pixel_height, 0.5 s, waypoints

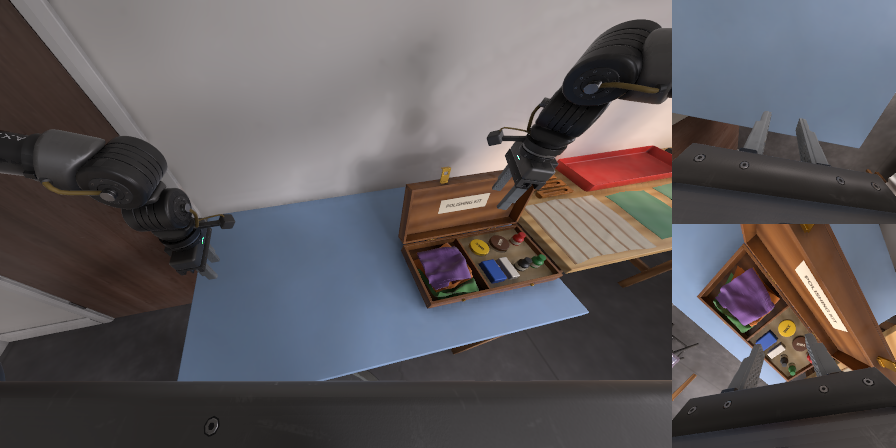R 412 393 403, -1 100 1, 24 -1 97, 58. L -302 495 259, 0 100 0, 20 0 -98, 36. Base. Head 0 52. Camera 647, 0 78 62, 100 0 0

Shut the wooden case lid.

R493175266504465500503 L212266152 B500500500 E500500
